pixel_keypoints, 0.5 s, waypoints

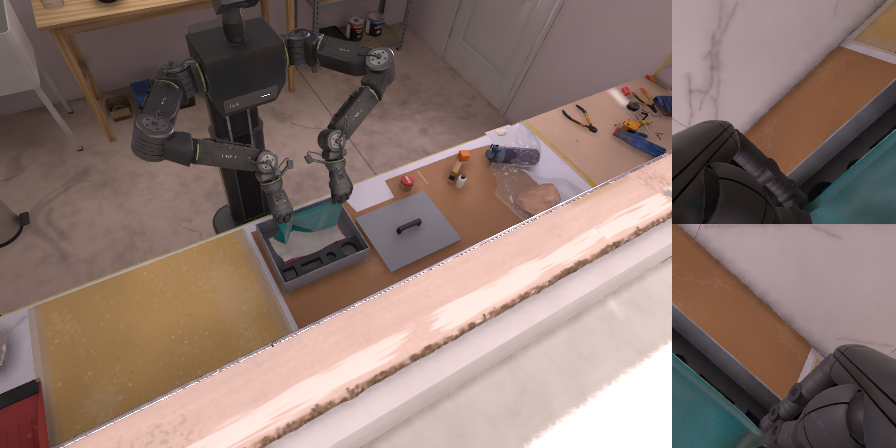R -155 -18 1253, -4 54 84, 49 74 -46, 0, tips 12 37 105, 19 41 105, 5 36 105, -11 38 102, -24 40 92. L -1 -76 1307, -10 57 82, -42 -77 48, 0, tips 14 -30 106, 19 -42 105, 2 -38 106, -11 -38 102, -24 -40 92. Base. Camera 1248, 7 -56 -83

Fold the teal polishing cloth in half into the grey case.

R451475506452504505455511505t502518493i497490496m499496498r500501500l500501500 L506446505501478505504484505t500479492i497511495m501506496r500500500l500499500 B500500500
